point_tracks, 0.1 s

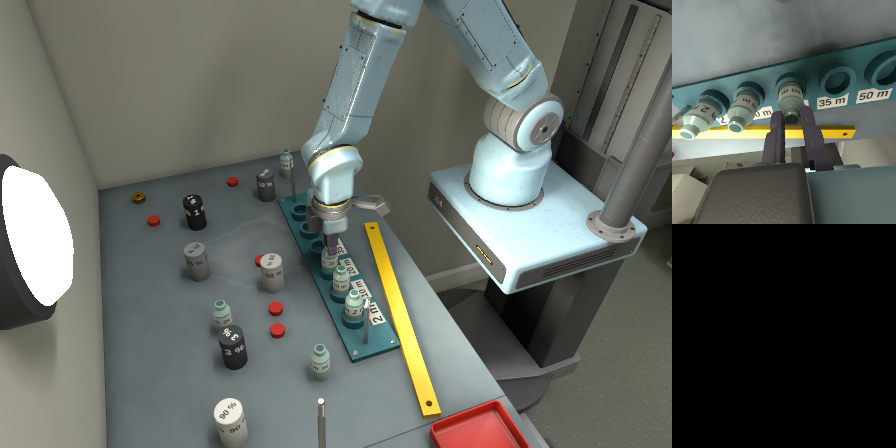R -9 42 942, -1 77 64, -35 -60 71, 17. Camera 736, 0 -76 -65
0: (330.7, 193.8, 0.864)
1: (333.7, 252.4, 0.928)
2: (326.9, 239.7, 0.955)

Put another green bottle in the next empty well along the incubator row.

0: (330.6, 193.8, 0.865)
1: (335.0, 254.7, 0.924)
2: (325.7, 237.6, 0.959)
